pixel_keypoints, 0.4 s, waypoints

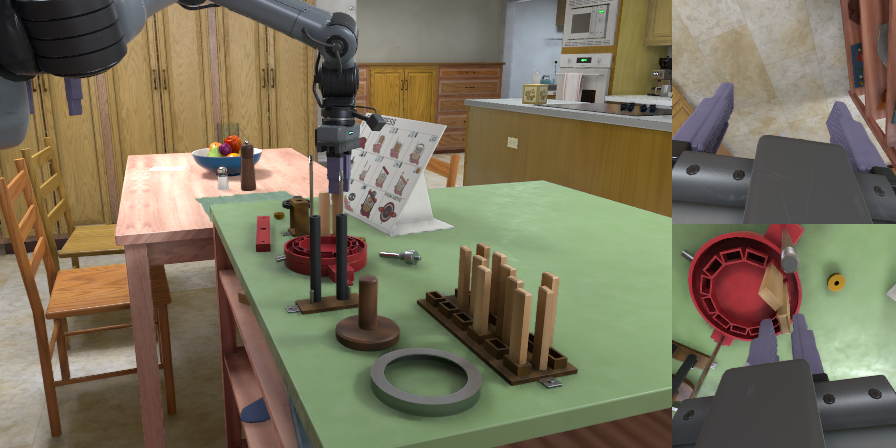R 6 -75 1159, 0 96 26, 45 -24 86, 18. L -545 -221 1113, 0 96 27, 98 5 -19, 94. Base. Camera 380, 0 -96 -27

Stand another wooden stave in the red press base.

R522324446516423445528418449 L208229500 B500500500
